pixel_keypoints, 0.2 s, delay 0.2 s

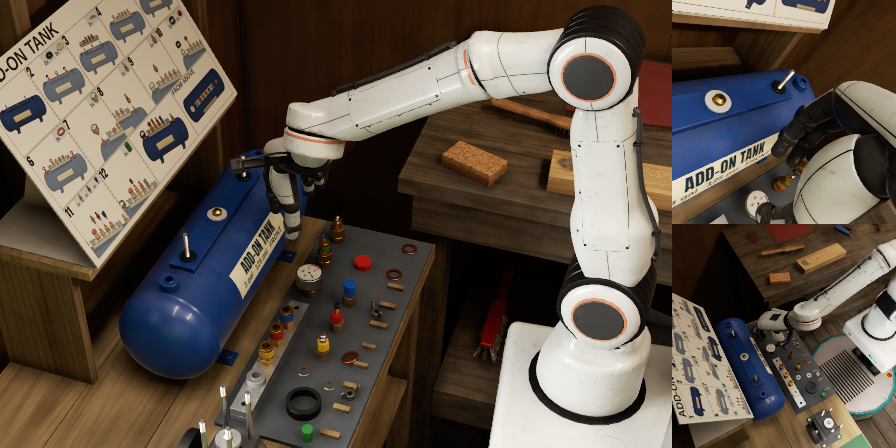R -82 -13 1690, -1 77 64, -23 -62 75, 53, tips 21 29 177, 33 103 178, 9 102 178, -14 57 94, -31 56 84. Base. Camera 1263, 1 -78 -63

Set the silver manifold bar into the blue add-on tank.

R458440484465541490454514480t500510500i500488500m500488500r500500499l500500500 B500500500
